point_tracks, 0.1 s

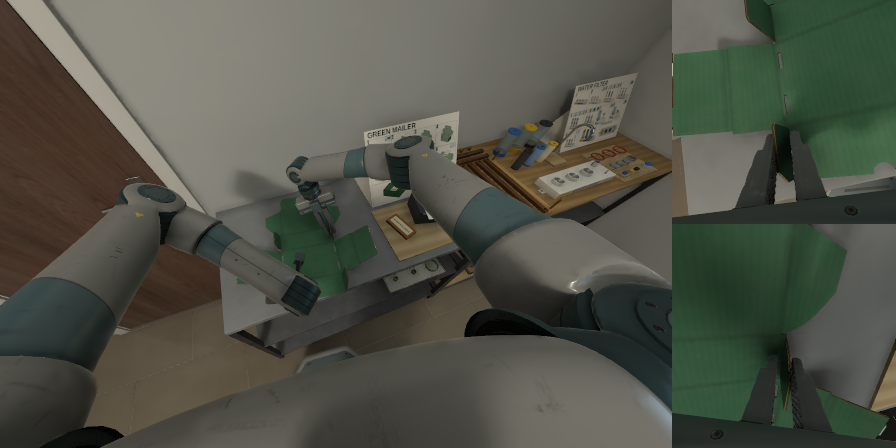R -21 23 851, 34 73 59, 94 -32 -15, 16. L -169 209 720, -36 21 91, 93 2 37, 16. Base. Head -14 54. Camera 735, 0 -58 -82
0: (317.1, 204.4, 0.780)
1: (325.0, 230.5, 0.853)
2: (333.9, 227.4, 0.848)
10: (288.8, 290.4, 0.611)
11: (288.0, 287.6, 0.726)
12: (276.5, 288.6, 0.713)
base: (0.000, 0.000, 0.000)
head: (-0.251, 0.949)

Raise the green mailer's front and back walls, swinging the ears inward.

0: (326.2, 197.9, 0.797)
1: (326.5, 227.4, 0.856)
2: (335.8, 225.8, 0.857)
10: (276.8, 302.1, 0.599)
11: (285.9, 288.3, 0.720)
12: (274.3, 289.9, 0.714)
